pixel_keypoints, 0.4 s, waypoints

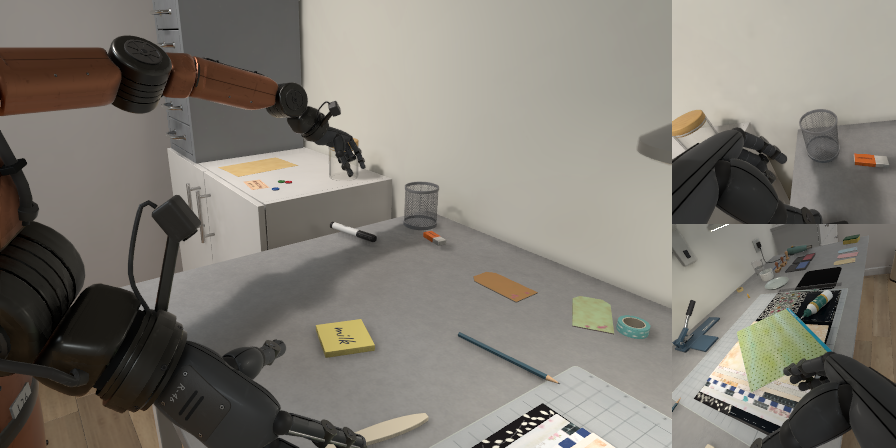R -19 131 387, 54 20 82, 60 59 -54, 81, tips 13 -10 103, 18 89 104, 3 90 105, -11 90 102. L 44 -124 1125, 48 87 9, -43 32 -84, 38, tips 13 -5 105, 12 -74 105, 5 -37 62, -9 -34 55. Camera 454, -1 -93 -36

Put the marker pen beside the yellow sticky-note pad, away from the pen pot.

R353780500440684500515836501 L494407531514481534523471528t500500500i500500500m500500500r500500500
